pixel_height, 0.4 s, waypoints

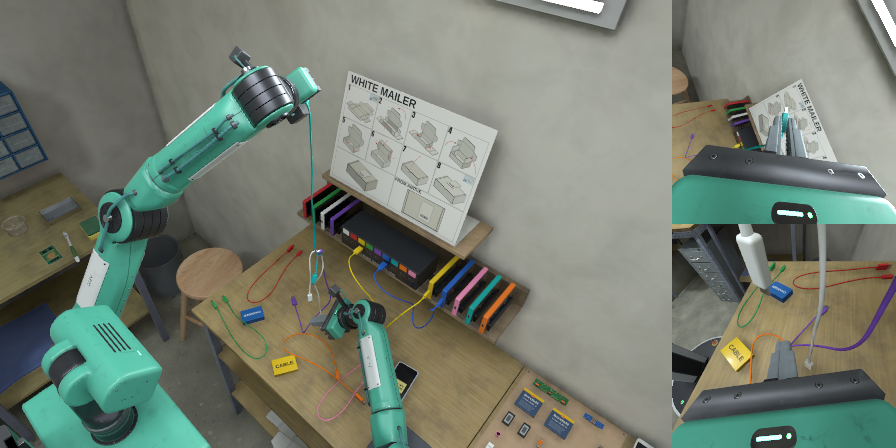R -71 1157 796, -72 61 31, 39 -1 92, 0. L -71 442 823, 20 46 86, 81 -57 11, 8. Base. Camera 1256, -1 69 72, 100 1 0

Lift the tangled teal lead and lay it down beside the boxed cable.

R327313160504508506550 L300096814500500500492 B500500500
